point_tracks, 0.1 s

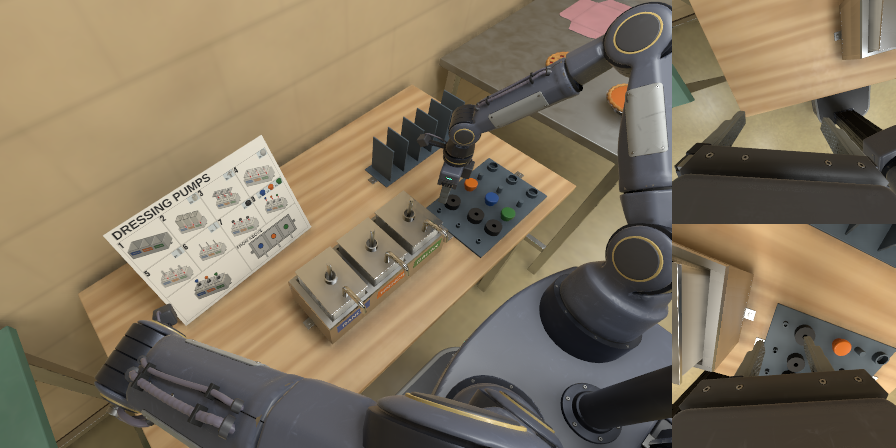R 296 -91 1005, 5 56 83, 41 -77 49, 56. L -178 263 560, 5 55 84, 94 -31 15, 110. Base. Camera 906, -5 -55 -83
0: (455.1, 157.5, 0.906)
1: (441.5, 199.4, 0.986)
2: (449.1, 179.0, 1.024)
10: (185.1, 383.5, 0.460)
11: (257.9, 382.7, 0.569)
12: (172.4, 415.3, 0.550)
base: (0.000, 0.000, 0.000)

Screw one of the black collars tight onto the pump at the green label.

0: (457.6, 158.7, 0.943)
1: (445.2, 199.0, 1.024)
2: (450.5, 178.7, 1.062)
10: (185.2, 383.2, 0.459)
11: (258.0, 382.5, 0.569)
12: (172.4, 415.1, 0.550)
base: (0.000, 0.000, -0.001)
